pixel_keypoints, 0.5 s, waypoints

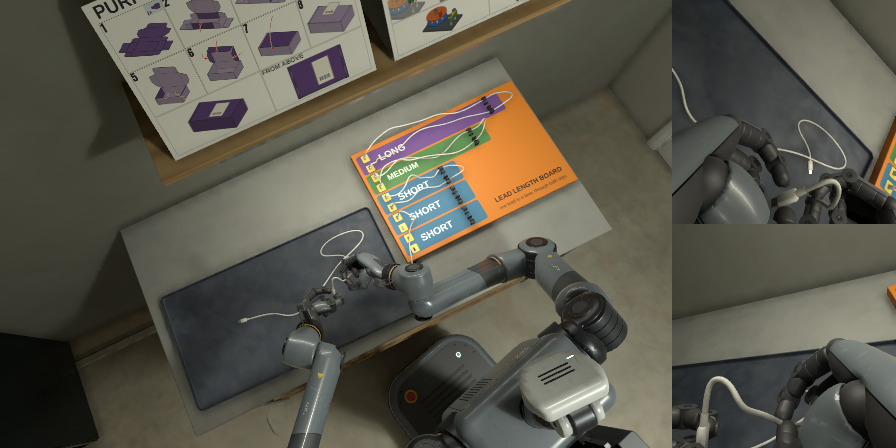R 23 147 1392, -65 53 53, -27 -82 50, 0, tips 17 39 107, 24 50 109, 6 45 63, -14 43 56. L 0 176 1348, 75 -40 52, 60 8 -80, 7, tips 17 -30 108, 25 -63 109, 6 -44 75, -13 -40 67. Base. Camera 1508, -5 -29 -96

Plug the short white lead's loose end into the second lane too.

R539548500509589499507575501t501509496i499492495m500500500r500499500 L462637500501602502497601498t500495500i499506500m500500500r500500500 B500500500
